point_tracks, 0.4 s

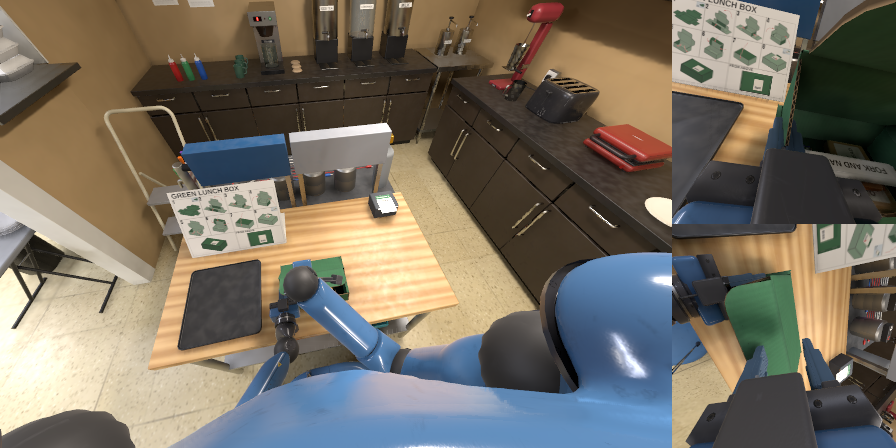R -95 161 710, -8 14 99, -16 -98 13, 51. L -193 229 834, -20 -68 70, 98 -16 12, 6. Base. Camera 896, 0 -61 -79
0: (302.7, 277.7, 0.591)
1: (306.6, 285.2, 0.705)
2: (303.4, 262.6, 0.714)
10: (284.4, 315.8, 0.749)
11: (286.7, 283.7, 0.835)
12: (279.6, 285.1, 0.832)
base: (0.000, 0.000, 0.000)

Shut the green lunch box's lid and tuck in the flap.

0: (301.2, 277.9, 0.646)
1: (305.0, 286.7, 0.758)
2: (302.1, 265.5, 0.770)
10: (284.0, 316.1, 0.751)
11: (286.2, 284.5, 0.839)
12: (279.8, 285.7, 0.836)
